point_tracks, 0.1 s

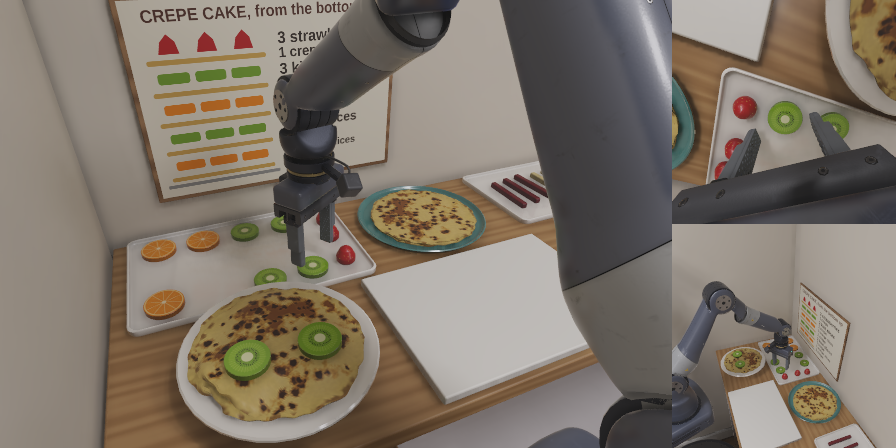R -36 33 672, 1 85 53, -54 45 -71, 65. Base. Camera 437, -1 -85 -53
0: (308.9, 173.9, 0.608)
1: (327.2, 231.6, 0.702)
2: (295.2, 258.3, 0.642)
base: (0.000, 0.000, 0.000)

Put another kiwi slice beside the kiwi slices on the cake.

0: (308.9, 174.0, 0.607)
1: (327.2, 231.6, 0.701)
2: (295.2, 258.5, 0.641)
